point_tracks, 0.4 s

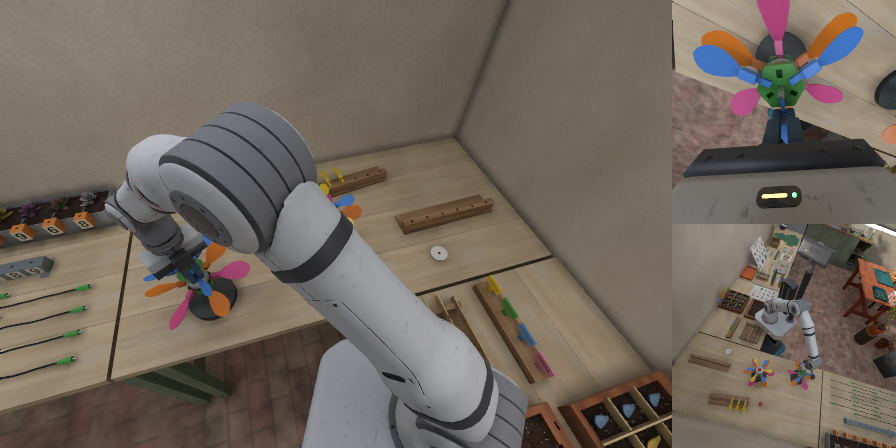R -321 118 670, 9 66 75, 69 -58 43, 8. Base. Head 11 53. Camera 801, 0 -60 -80
0: (167.1, 242.4, 0.580)
1: (188.6, 278.6, 0.664)
2: (199.6, 270.6, 0.676)
base: (0.000, 0.000, 0.000)
head: (0.199, 0.930)

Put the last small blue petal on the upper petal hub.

0: (168.1, 243.0, 0.582)
1: (189.9, 278.7, 0.666)
2: (200.0, 271.3, 0.677)
